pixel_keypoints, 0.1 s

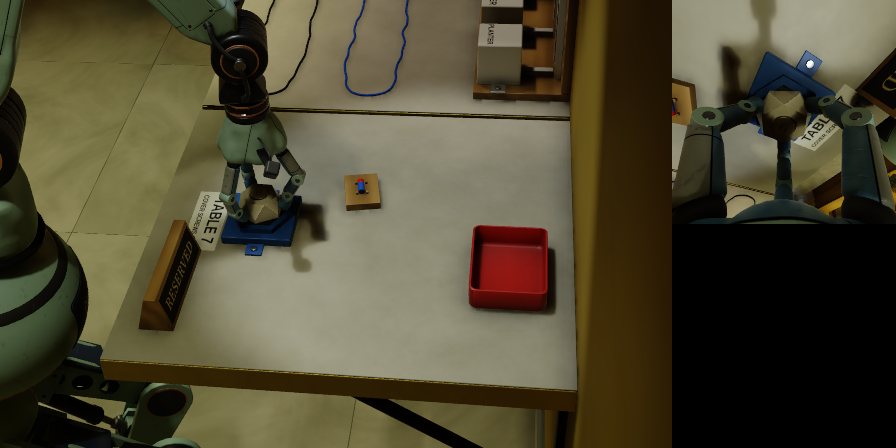R -108 -35 1587, 6 76 65, -99 -5 15, 52, tips 0 -34 146, 29 18 146, -30 17 146. Base. Camera 1037, -6 -76 -65

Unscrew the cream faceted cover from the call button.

R414359500450464500397460500t500497500i503502500m497502500 B500500500
